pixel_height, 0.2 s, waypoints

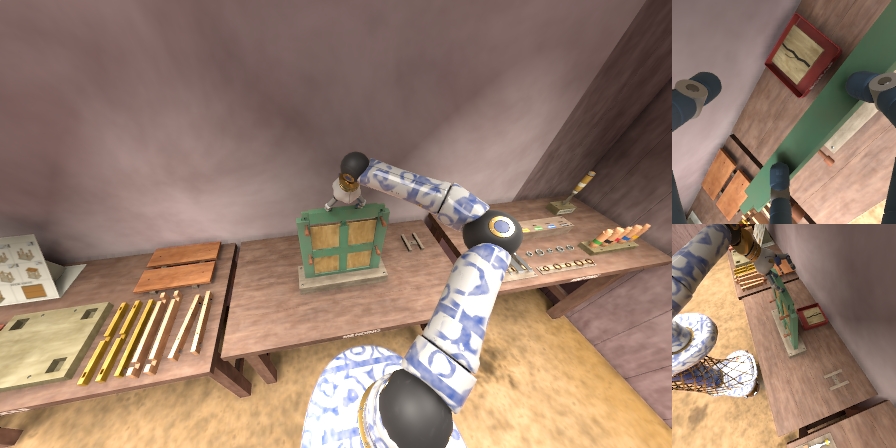R 24 483 647, -10 82 57, 15 57 -81, 99, tips 0 -58 146, 50 28 146, -51 25 146. Base. Head -10 43. Camera 943, 0 68 73, 100 0 0

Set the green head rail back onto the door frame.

R342201446500501500501i500501501m500505500 B500500500
